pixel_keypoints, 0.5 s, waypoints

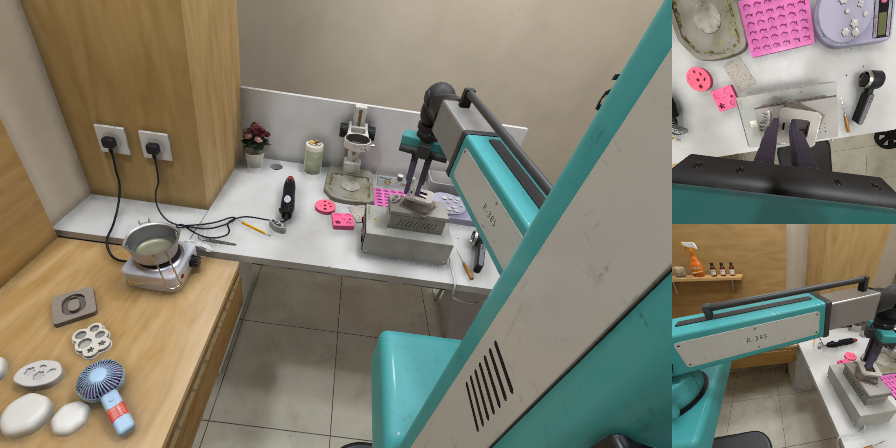R 222 -97 1001, -12 78 61, 92 32 -23, 19. Camera 702, 12 -78 -61

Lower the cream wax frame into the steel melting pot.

R563367442547425446558430447
